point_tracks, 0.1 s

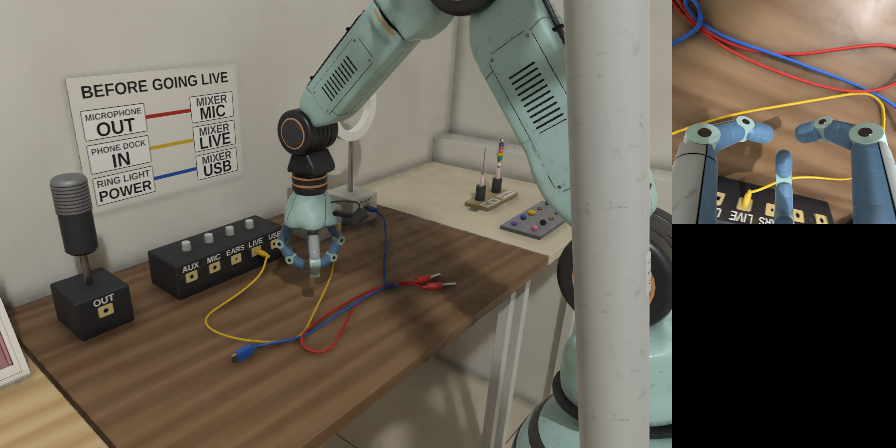R -42 81 948, 1 93 38, -80 24 -56, 26, tips 0 -21 133, 18 10 133, -18 10 133. Base. Camera 493, 0 -93 -38
0: (309.5, 205.5, 0.902)
1: (321.9, 265.3, 0.960)
2: (300.8, 272.6, 0.935)
3: (0.000, -0.021, 0.133)
4: (0.018, 0.010, 0.133)
5: (-0.018, 0.010, 0.133)
base: (0.000, 0.000, 0.000)

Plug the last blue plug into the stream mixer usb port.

0: (287.1, 219.5, 0.857)
1: (299.5, 280.7, 0.917)
2: (280.2, 290.7, 0.886)
4: (0.018, 0.011, 0.133)
